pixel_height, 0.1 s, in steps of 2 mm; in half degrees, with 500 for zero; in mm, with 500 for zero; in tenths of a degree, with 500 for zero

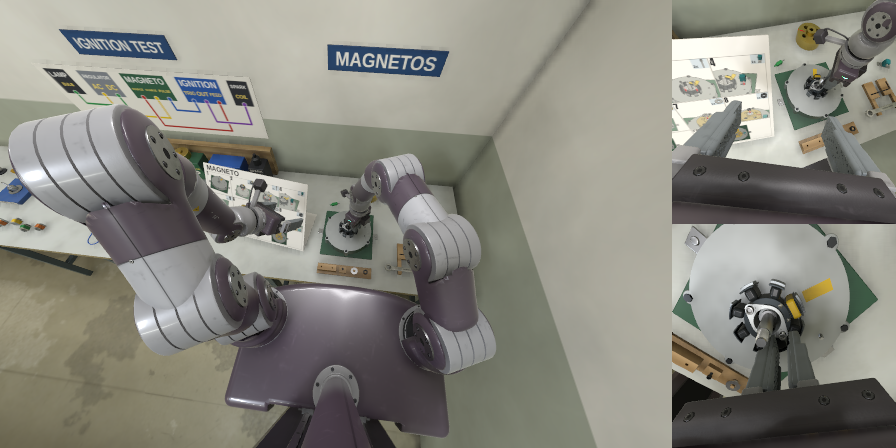R 82 802 446, 0 100 -1, 70 1 71, 14. L -153 573 360, 38 73 57, 83 0 -56, 94. Base. Camera 1687, 0 87 50, 100 0 0

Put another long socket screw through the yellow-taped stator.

R355226444500499500507 L284214557500500500500 B500500500
